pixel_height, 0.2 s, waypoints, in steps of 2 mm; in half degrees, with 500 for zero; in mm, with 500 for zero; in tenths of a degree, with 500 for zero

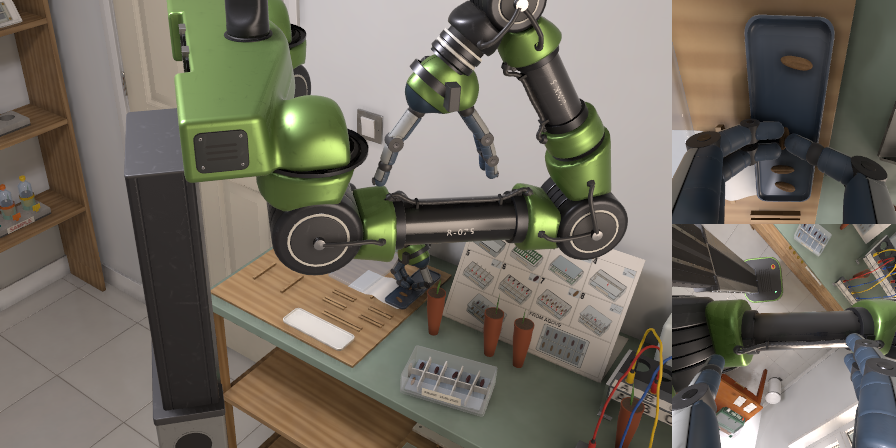R 129 483 894, 0 100 0, 98 0 21, 126, tips 0 -75 146, 12 74 147, -12 74 147. L 200 1264 1669, 0 100 0, 74 0 -67, 2, tips 0 10 129, 12 -9 130, -12 -10 130. Base. Camera 2128, 0 54 84, 100 0 0

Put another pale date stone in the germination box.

R435168822 L411284437500500500498t500500501i500501500m500500500 B500500500
